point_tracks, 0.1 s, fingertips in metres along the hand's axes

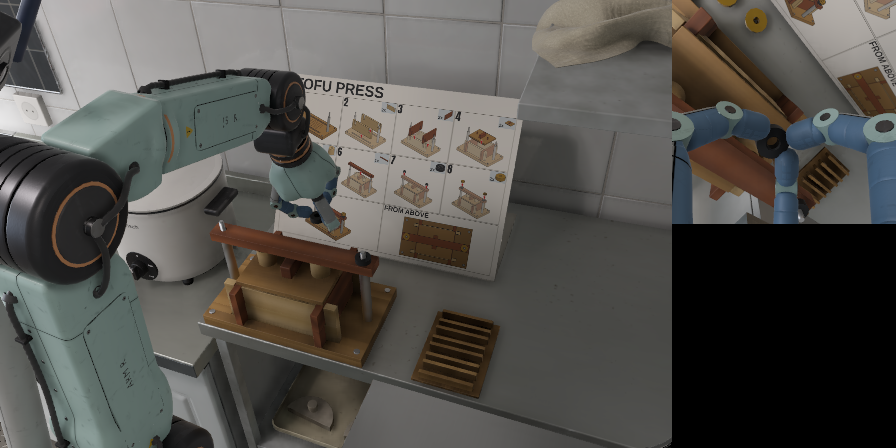R -23 -17 992, 25 55 80, 97 -11 -22, 18, tips 0 -20 133, 9 6 128, -16 12 132. Base. Camera 774, -9 -78 -63
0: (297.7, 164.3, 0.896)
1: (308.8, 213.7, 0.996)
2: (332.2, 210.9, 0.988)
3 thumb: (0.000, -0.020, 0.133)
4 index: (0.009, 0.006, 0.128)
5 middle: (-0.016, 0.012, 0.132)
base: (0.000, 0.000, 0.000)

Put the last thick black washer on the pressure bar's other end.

0: (263.0, 161.5, 0.894)
1: (279.9, 210.0, 0.994)
2: (294.1, 207.7, 0.991)
3 thumb: (0.000, -0.013, 0.129)
4 index: (0.010, 0.006, 0.129)
5 middle: (-0.010, 0.003, 0.128)
